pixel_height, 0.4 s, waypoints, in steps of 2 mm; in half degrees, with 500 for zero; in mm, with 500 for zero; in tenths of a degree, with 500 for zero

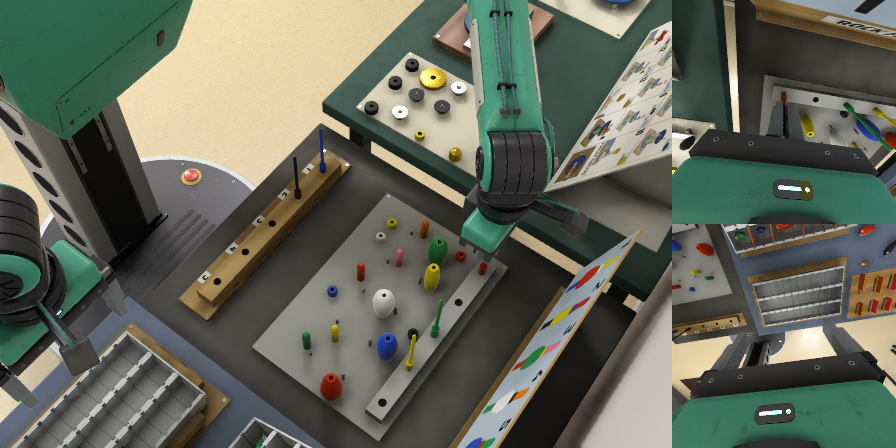R -274 734 311, 0 100 0, -61 0 -79, 110. L 196 962 548, 0 100 0, -61 0 -79, 4. Base. Camera 1797, -1 85 53, 100 2 0

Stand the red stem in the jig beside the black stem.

R071348531500500500500 L488230444500500500496 B500500500
